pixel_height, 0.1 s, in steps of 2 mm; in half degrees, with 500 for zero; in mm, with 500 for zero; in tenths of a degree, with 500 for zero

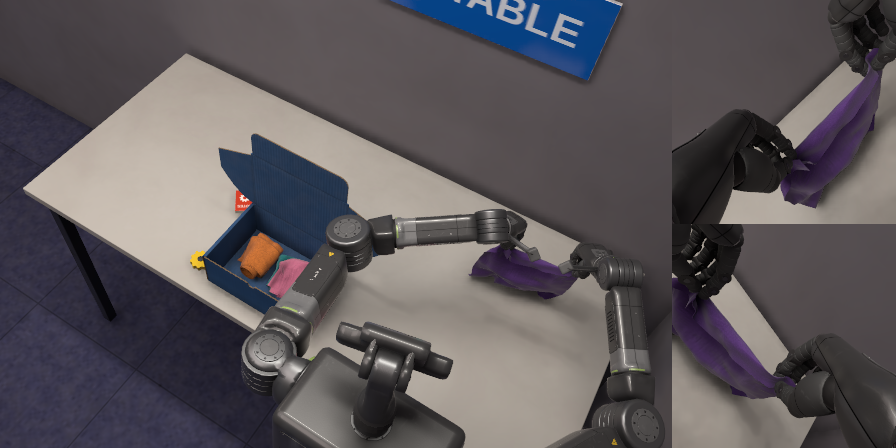R 623 1309 833, 1 100 7, 11 -7 99, 0, tips 16 49 121, 24 58 125, 5 56 125, -12 52 122, -28 54 109. L 467 1309 905, 5 100 6, -67 8 -74, 0, tips 16 -50 121, 24 -57 125, 3 -55 125, -13 -51 122, -27 -53 109. Base. Camera 2297, 3 81 59, 100 -4 0

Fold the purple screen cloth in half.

R577266507501503500500t503522488i496482493m500492497r500500500l500500500 L506238507501503499500t503478488i496518492m501507496r500500500l500500500 B500500500
